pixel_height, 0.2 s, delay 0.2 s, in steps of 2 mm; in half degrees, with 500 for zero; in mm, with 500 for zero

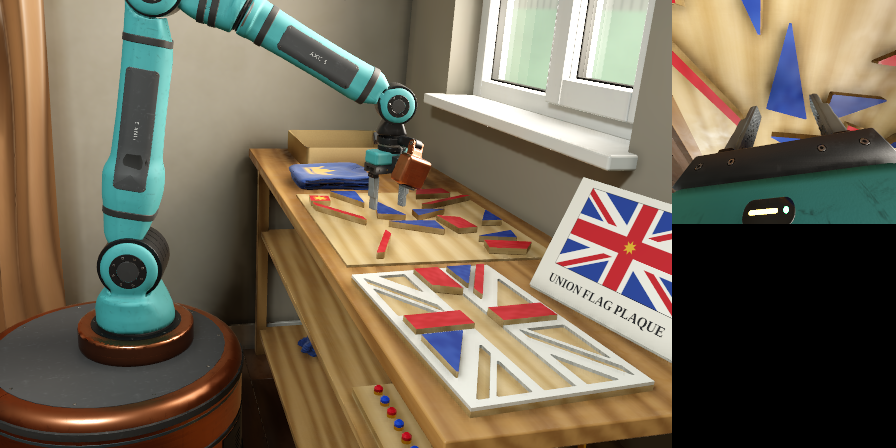R 139 409 1492, 0 100 0, 86 0 51, 69. Camera 1202, 2 30 95, 100 -5 0

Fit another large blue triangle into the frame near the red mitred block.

R386208388
